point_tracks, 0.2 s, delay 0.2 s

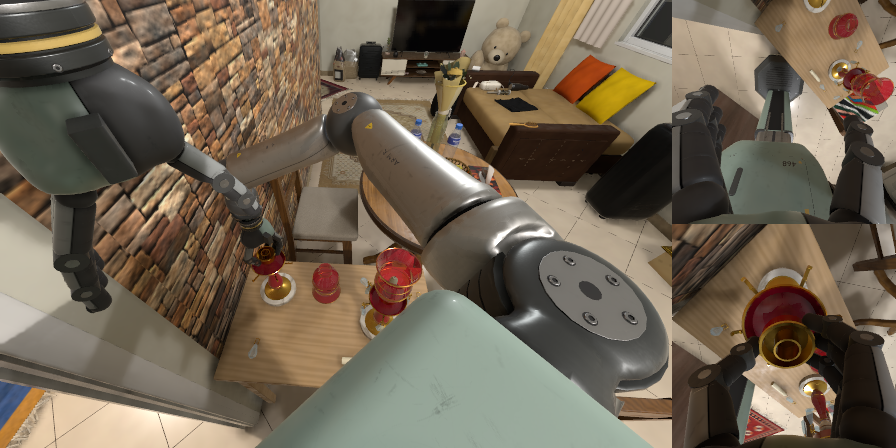R -218 95 762, 1 65 76, 56 -63 53, 50, tips 0 -31 144, 23 27 146, 0 36 147, -23 27 146. L -155 12 245, 0 67 74, 78 -46 42, 126, tips 0 76 145, 23 -74 147, 0 -74 147, -23 -74 147. Base. Camera 861, 0 -67 -74
0: (254.0, 228.9, 0.671)
1: (255.9, 261.7, 0.744)
2: (272.0, 246.0, 0.781)
3: (0.000, -0.031, 0.144)
4: (0.023, 0.027, 0.146)
5: (0.000, 0.036, 0.147)
6: (-0.023, 0.027, 0.146)
10: (89.3, 114.1, 0.156)
11: (246.6, 203.5, 0.276)
12: (89.6, 276.1, 0.214)
13: (0.000, 0.076, 0.145)
14: (0.023, -0.074, 0.147)
15: (0.000, -0.074, 0.147)
16: (-0.023, -0.074, 0.147)
base: (0.000, 0.000, 0.000)

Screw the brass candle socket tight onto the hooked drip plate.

0: (254.6, 231.1, 0.676)
1: (258.3, 261.7, 0.753)
2: (270.8, 249.4, 0.782)
3: (0.000, 0.000, 0.133)
4: (0.023, 0.012, 0.142)
5: (0.000, 0.008, 0.140)
6: (-0.023, 0.012, 0.142)
10: (89.2, 114.2, 0.156)
11: (246.8, 203.6, 0.276)
12: (89.7, 276.3, 0.214)
